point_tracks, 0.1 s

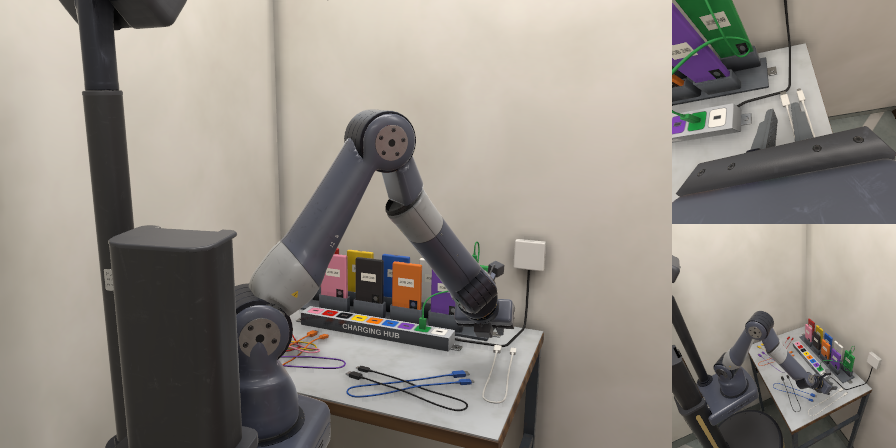R 333 223 1311, 36 46 81, 92 -2 -40, 23. Base. Camera 590, -1 -97 -22
0: (481.6, 308.1, 1.214)
1: (481.0, 327.3, 1.320)
2: (501.7, 328.3, 1.303)
base: (0.000, 0.000, 0.000)

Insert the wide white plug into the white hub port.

0: (483.1, 315.1, 1.223)
1: (481.8, 333.7, 1.329)
2: (502.3, 335.2, 1.312)
